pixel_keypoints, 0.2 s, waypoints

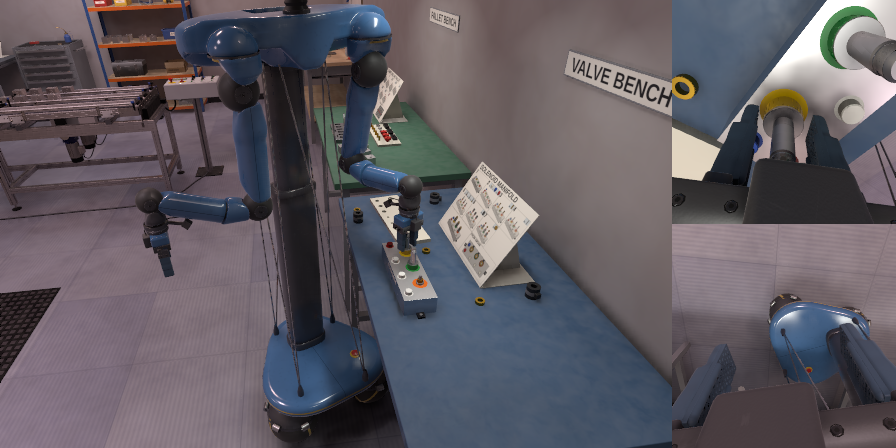R -528 123 1388, 3 85 52, -39 -47 79, 94. L 245 71 1535, 3 85 52, -82 32 -48, 44. Base. Camera 959, -3 -86 -52

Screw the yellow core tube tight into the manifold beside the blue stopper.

R322509500 L571486502566538496573524507
